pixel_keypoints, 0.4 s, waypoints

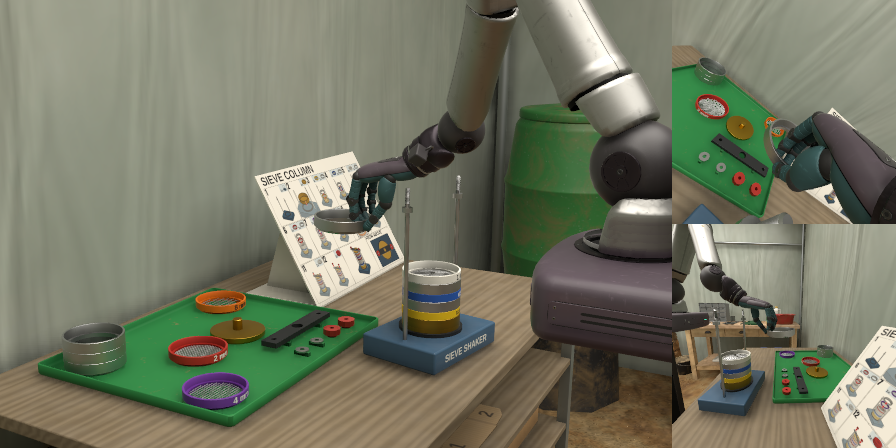R 47 -4 1426, -25 90 35, -87 -37 33, 2, tips 15 37 124, 21 55 126, 4 51 124, -13 52 122, -28 50 109. Base. Camera 551, 0 -97 -23

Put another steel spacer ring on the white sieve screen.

R622428483605527483596523481t498511496i499493498m500499500r501497498 B500500500
